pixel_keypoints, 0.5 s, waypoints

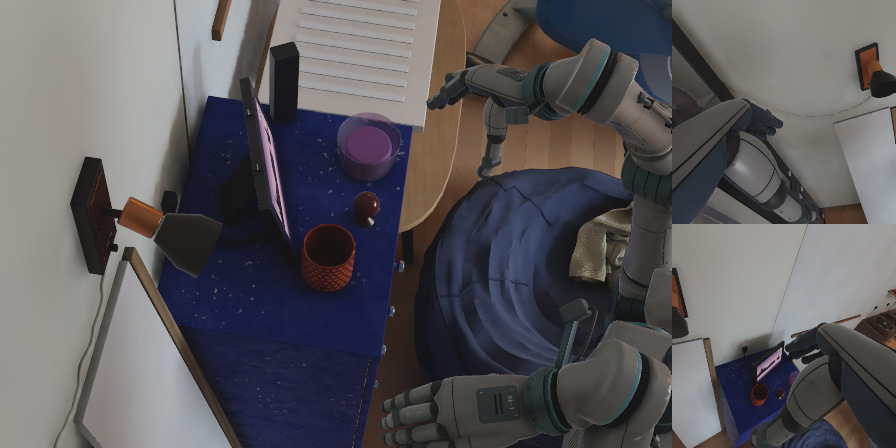R 153 -111 1382, -34 62 71, -48 -76 43, 93, tips 15 -10 122, 21 103 119, 4 105 123, -13 105 119, -28 101 98. L 109 198 1190, -29 31 91, 95 1 30, 93, tips 15 10 122, 21 -103 119, 4 -105 123, -13 -106 119, -28 -102 98. Camera 2647, 5 -52 -85

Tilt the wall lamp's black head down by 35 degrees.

R649278500631429504579328498
